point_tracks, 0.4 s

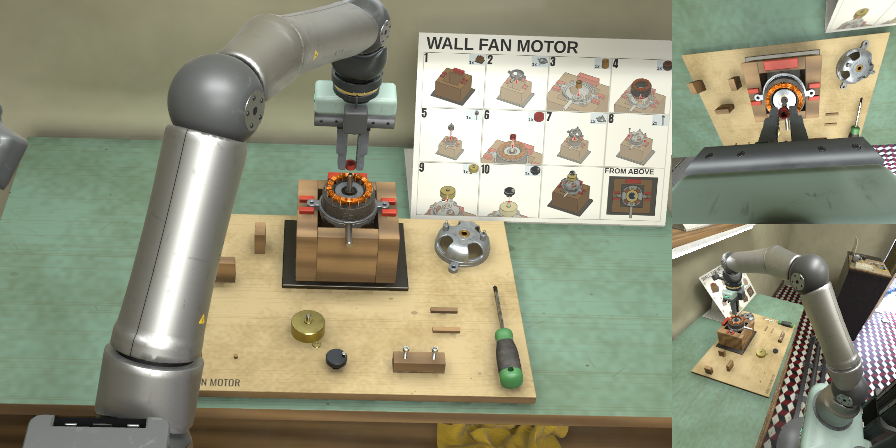R 21 -92 1608, -5 75 65, 100 4 3, 15. Base. Camera 1191, 4 -75 -65
0: (355.1, 89.1, 1.530)
1: (337.9, 158.2, 1.607)
2: (362.0, 159.1, 1.609)
base: (0.000, 0.000, 0.000)

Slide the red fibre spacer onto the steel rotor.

0: (355.8, 91.4, 1.533)
1: (343.6, 160.5, 1.611)
2: (357.8, 161.0, 1.612)
